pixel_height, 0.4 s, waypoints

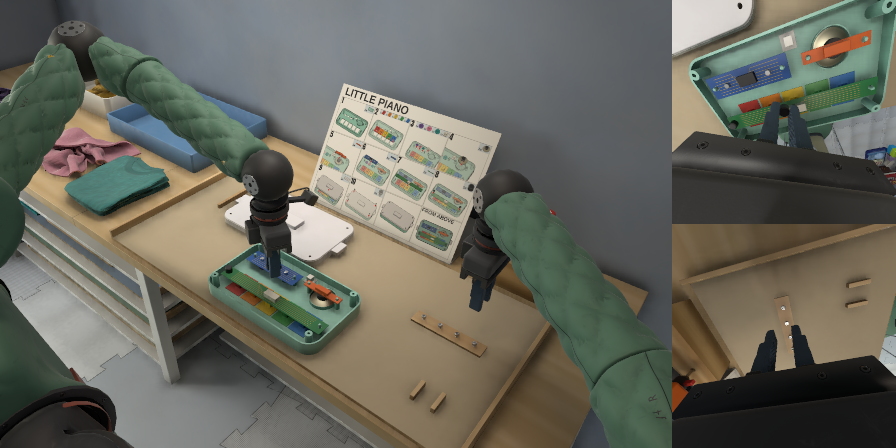R 257 673 702, 0 100 0, -62 0 -78, 22. L -114 710 824, -1 100 0, 36 0 -93, 14. Camera 802, 1 59 81, 100 -1 0

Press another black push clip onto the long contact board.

R479297130500501500500 L304292092500500499486
